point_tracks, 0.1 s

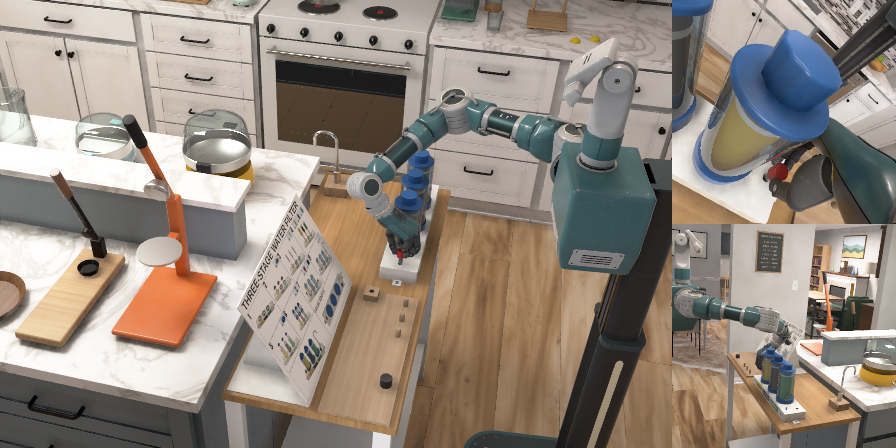R 173 70 1974, -1 80 60, 97 15 -17, 14, tips 15 29 124, 24 57 126, 6 58 125, -10 43 56, -22 41 51. Base. Camera 2185, 2 -80 -60
0: (404.5, 212.6, 1.901)
1: (394.9, 248.8, 1.976)
2: (407.6, 250.8, 1.971)
3: (0.015, 0.029, 0.124)
4: (0.024, 0.057, 0.126)
5: (0.006, 0.058, 0.125)
6: (-0.010, 0.043, 0.056)
7: (-0.022, 0.041, 0.051)
base: (0.000, 0.000, 0.000)

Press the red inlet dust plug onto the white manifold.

0: (404.3, 213.8, 1.904)
1: (397.2, 250.3, 1.978)
2: (404.9, 251.5, 1.974)
3: (0.017, 0.042, 0.121)
4: (0.022, 0.049, 0.123)
5: (0.006, 0.052, 0.122)
6: (-0.011, 0.043, 0.056)
7: (-0.021, 0.041, 0.051)
